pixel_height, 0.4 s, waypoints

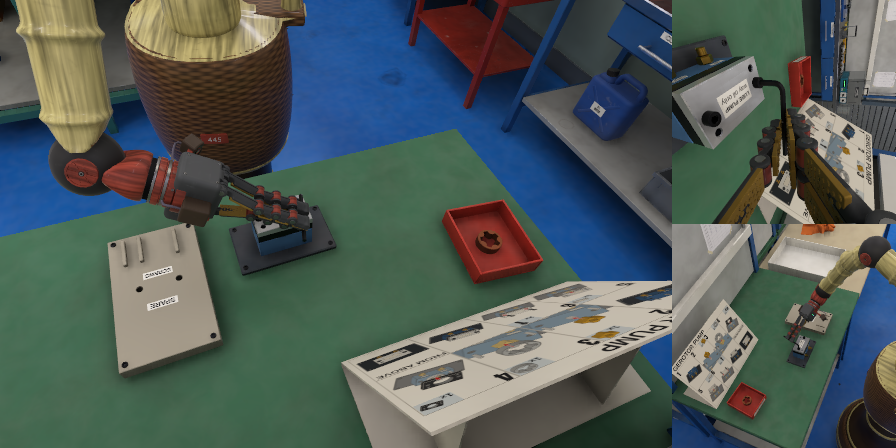R -34 500 385, 90 43 6, 43 -90 5, 5. Base. Camera 619, 4 80 60, 100 -5 0

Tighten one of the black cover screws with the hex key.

R286216117500513501495 B500500500
